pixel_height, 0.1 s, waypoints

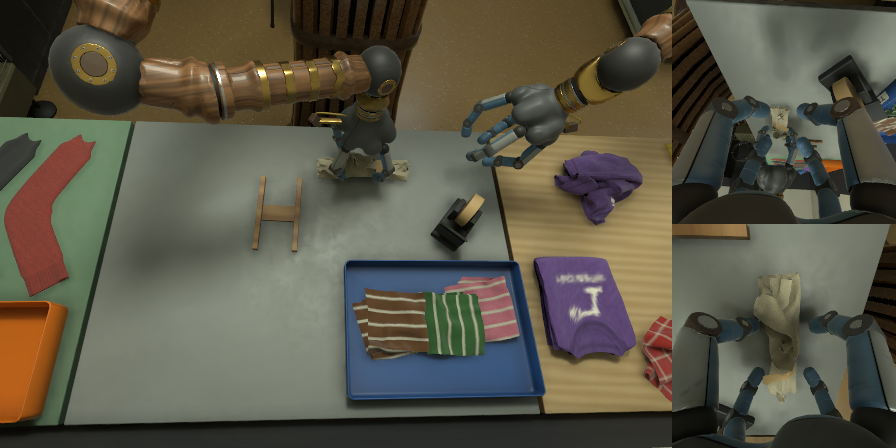R 109 755 478, 1 100 0, 71 -1 70, 99, tips 0 -59 178, 59 0 179, 0 60 179, -59 0 179. L 371 660 465, -49 87 1, 65 37 -66, 60, tips 0 39 179, 41 0 179, 0 -40 179, -41 0 179. Base. Camera 800, 6 93 37, 100 -7 0

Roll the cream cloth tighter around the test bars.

R358158045500500500501t500500500i500500500m500500500r500500500 L476144138503495502486t500492500i492500500m500509500r508500500 B500501500
